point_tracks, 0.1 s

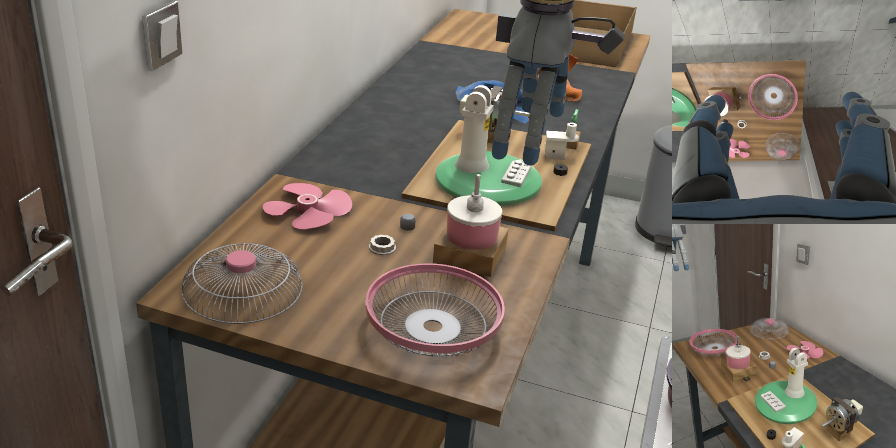R 239 -120 1062, -1 85 52, -40 47 -78, 126, tips 18 -74 147, 18 74 147, -18 74 147, -18 -74 147. Camera 830, 1 -86 -52
0: (541.9, 30.8, 1.000)
1: (541.8, 103.9, 1.119)
2: (514.7, 149.4, 1.005)
3: (0.018, -0.074, 0.147)
4: (0.018, 0.074, 0.147)
5: (-0.018, 0.074, 0.147)
6: (-0.018, -0.074, 0.147)

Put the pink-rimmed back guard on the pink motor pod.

0: (542.3, 34.3, 1.005)
1: (542.1, 107.3, 1.124)
2: (514.1, 152.0, 1.009)
3: (0.018, -0.070, 0.147)
4: (0.018, 0.070, 0.147)
5: (-0.018, 0.070, 0.147)
6: (-0.018, -0.070, 0.147)
